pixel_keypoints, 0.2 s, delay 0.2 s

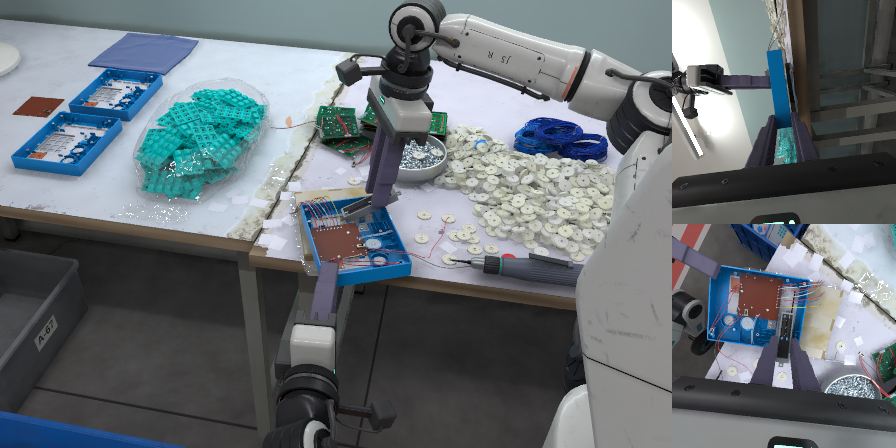R 62 -48 942, -16 79 60, -23 -62 75, 21. L -10 76 849, 11 -62 78, -1 78 62, 24. Camera 625, 1 -77 -63

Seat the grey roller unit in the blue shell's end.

R558353502537467502531447497 L480686500492596496492569503
